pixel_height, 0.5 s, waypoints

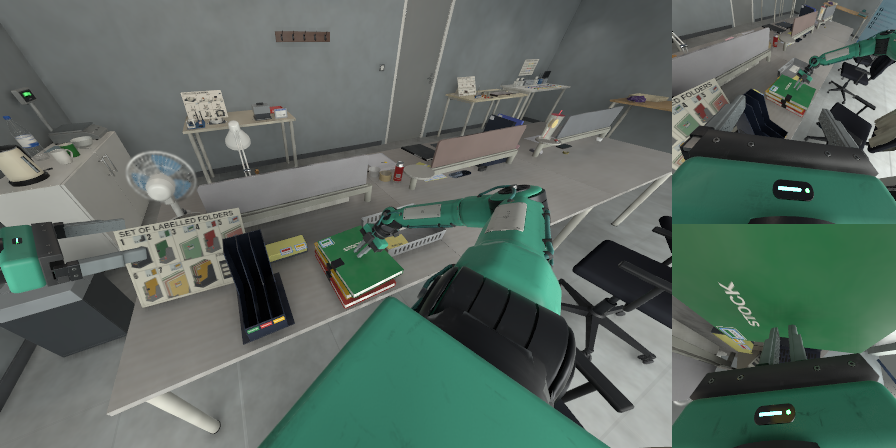R 94 678 633, -57 82 -5, 48 27 -84, 14. L -368 271 285, 60 36 71, 77 -2 -64, 110. Base. Camera 792, 0 64 77, 100 0 0

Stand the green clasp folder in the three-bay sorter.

R359255098502500501500 L125238520500500500500 B500500500
